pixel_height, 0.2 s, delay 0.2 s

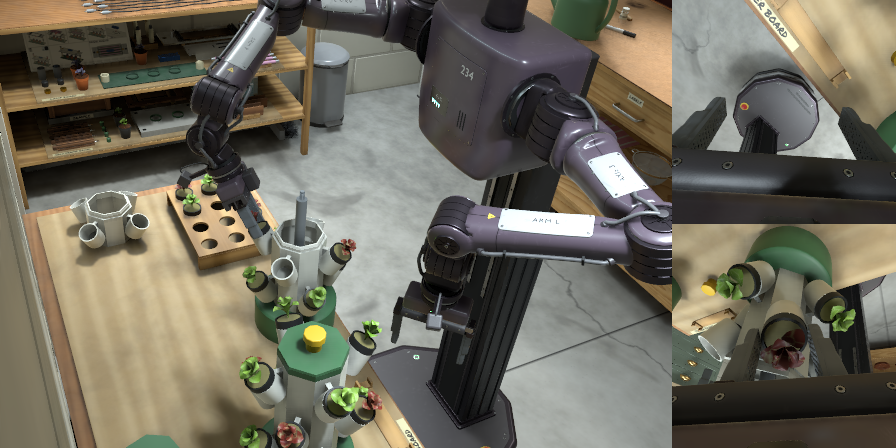R -86 903 1127, 47 87 -17, 1 19 98, 45. L 240 950 874, 0 100 0, -94 0 34, 110. Base. Camera 1138, 5 62 78, 100 -8 0

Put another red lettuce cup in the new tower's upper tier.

R254221242500500500510 L427344188 B500500500
